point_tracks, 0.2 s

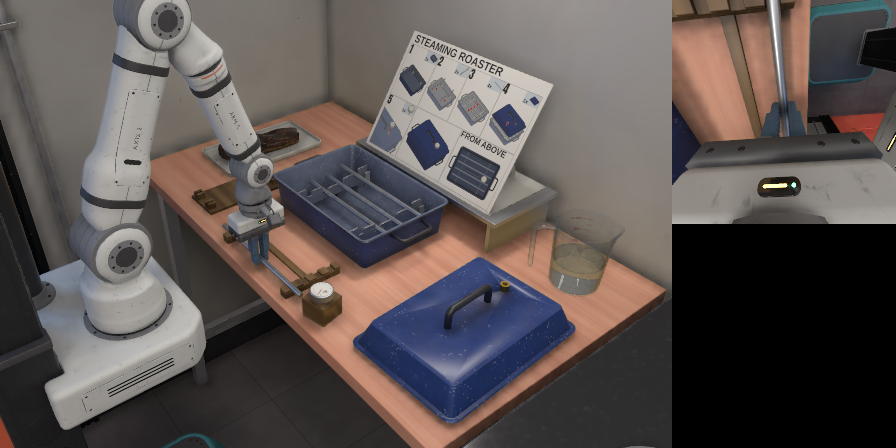R -165 70 1468, 1 82 57, -80 35 -49, 11. Base. Camera 1781, -2 -82 -57
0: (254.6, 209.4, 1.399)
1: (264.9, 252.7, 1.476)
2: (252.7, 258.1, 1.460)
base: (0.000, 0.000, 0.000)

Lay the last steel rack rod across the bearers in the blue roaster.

0: (254.4, 206.8, 1.396)
1: (262.5, 251.3, 1.469)
2: (254.6, 254.7, 1.460)
